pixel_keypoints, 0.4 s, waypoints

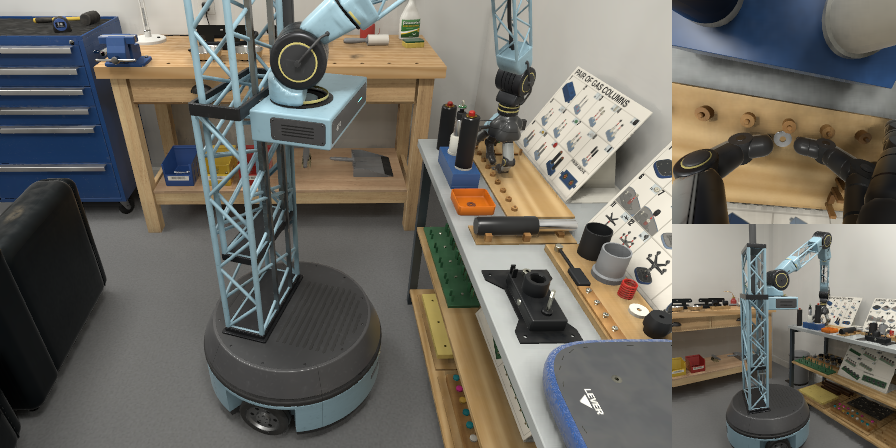R 498 -180 1507, -1 81 58, -15 -57 80, 24, tips 0 -25 158, 30 125 157, 0 22 160, -30 123 159. Base. Camera 1450, 1 -84 -55

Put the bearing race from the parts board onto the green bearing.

R665363502660421502654411502t500500500i500499501m500500500r500501499
